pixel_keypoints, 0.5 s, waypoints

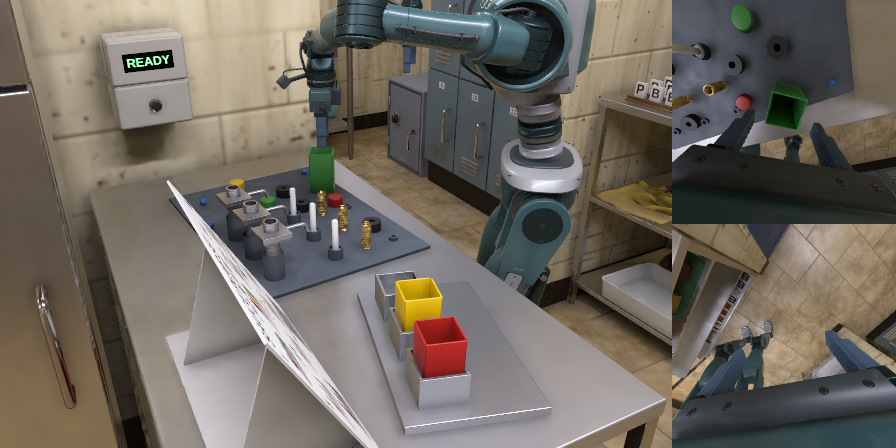R 216 -470 1788, 2 89 45, 24 -44 87, 110. L -31 -204 1416, 2 89 45, 5 -45 89, 78. Base. Camera 1475, -2 -89 -45

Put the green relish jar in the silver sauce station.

R573197500 L482328519486390518483412519 B500500500
